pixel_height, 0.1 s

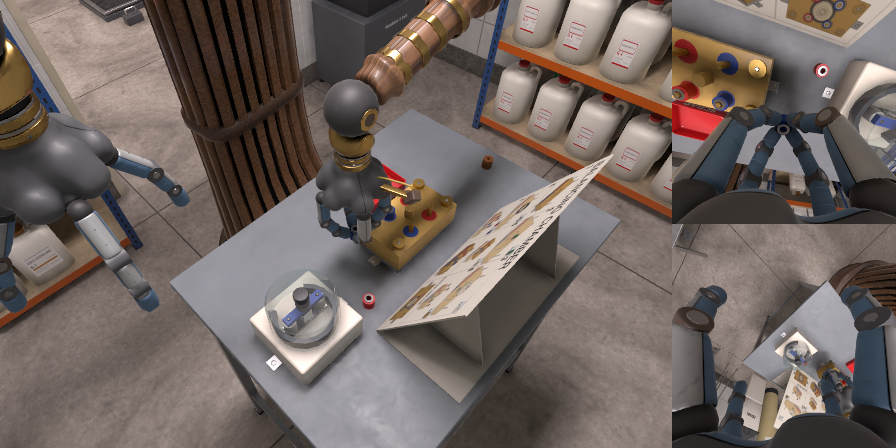R -310 444 339, 0 100 0, 72 0 69, 195, tips 0 -110 179, 109 0 179, 0 109 179, -109 0 179. L 5 698 552, 1 100 -1, 27 -1 -96, 17, tips 0 18 178, 19 1 178, 1 -19 178, -17 -1 178. Base. Camera 816, -4 78 63, 100 5 0

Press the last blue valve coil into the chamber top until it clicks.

R102242372500500500500t500500500i500500500m500500500r500500500 L380216133501485500485t500482488i473497483m497527483r526503483 B500500500
